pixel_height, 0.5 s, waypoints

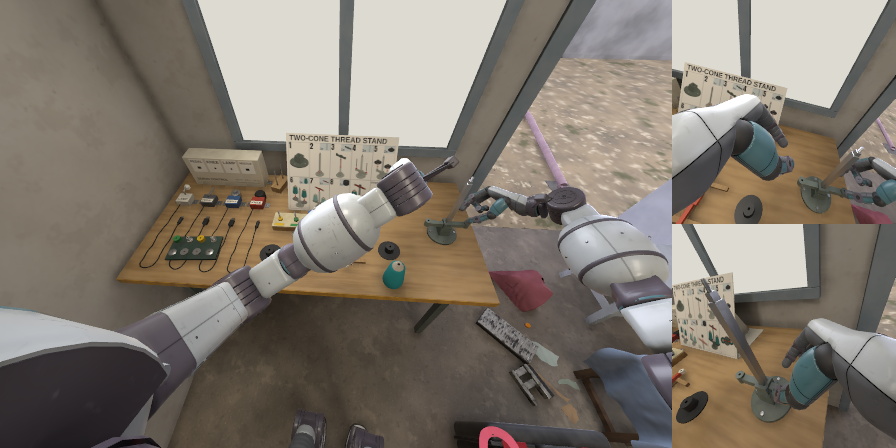R 467 639 563, -68 73 -5, -7 0 100, 20, tips 22 30 153, 23 87 154, 9 54 91. L 243 478 518, 62 75 25, 37 0 -93, 8, tips 21 -38 153, 24 -78 155, 8 -55 93. Base. Camera 752, 0 78 63, 100 0 0

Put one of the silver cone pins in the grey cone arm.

R470211119500500500501t500500500i500499500m500501502 L419187274t500500500i500500500m500500499 B500500498
